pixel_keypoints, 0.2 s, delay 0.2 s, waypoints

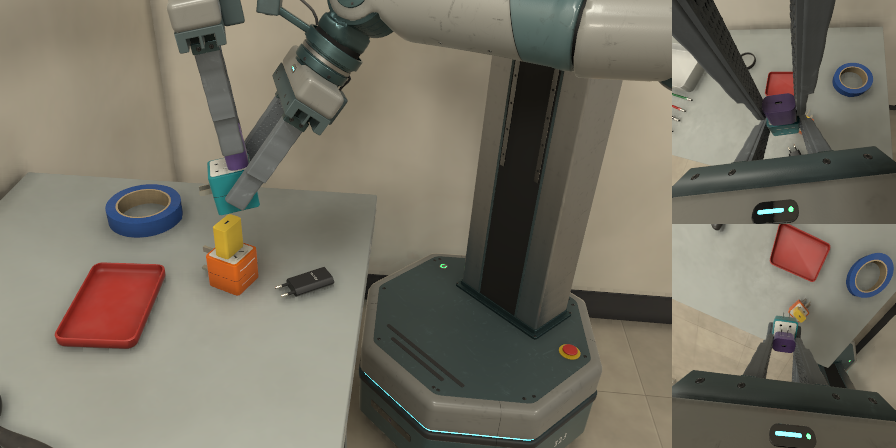R -120 -101 777, 16 84 52, -17 -50 85, 39. L -116 -46 810, -58 75 31, -18 -49 85, 50. Camera 588, 0 -83 -56

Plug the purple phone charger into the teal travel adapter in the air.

R367216503396383509394358498 L460313498400419492404453503
